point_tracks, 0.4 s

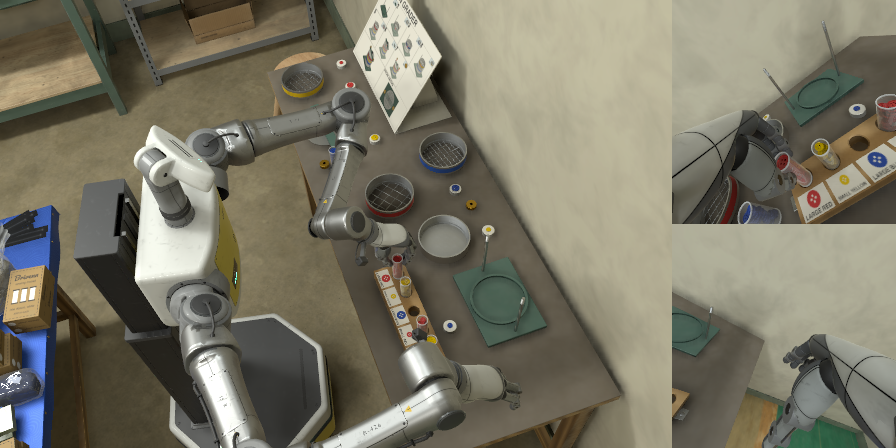R 276 335 1321, 10 57 81, 99 -14 -2, 104, tips 9 -10 133, 25 112 135, 7 113 135, -11 113 131. L 157 94 1749, 12 57 81, -95 31 -7, 20, tips 16 -32 134, 26 -69 135, 7 -68 135, -11 -47 60. Base. Camera 1597, -10 -57 -81
0: (481.8, 371.0, 1.223)
1: (445.4, 399.8, 1.322)
2: (508.7, 391.2, 1.319)
3: (0.009, -0.010, 0.133)
4: (0.025, 0.112, 0.135)
5: (0.007, 0.113, 0.135)
6: (-0.011, 0.113, 0.131)
10: (393.5, 233.6, 1.652)
11: (388.6, 262.1, 1.748)
12: (403.3, 257.2, 1.751)
13: (0.016, -0.032, 0.134)
14: (0.026, -0.069, 0.135)
15: (0.007, -0.068, 0.135)
16: (-0.011, -0.047, 0.060)
base: (0.000, 0.000, 0.000)

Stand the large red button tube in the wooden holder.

0: (481.8, 371.1, 1.223)
1: (445.5, 399.9, 1.322)
2: (508.8, 391.3, 1.319)
10: (393.8, 239.0, 1.672)
11: (391.6, 266.1, 1.768)
12: (400.8, 263.1, 1.770)
13: (0.016, -0.050, 0.128)
14: (0.024, -0.060, 0.132)
15: (0.006, -0.060, 0.132)
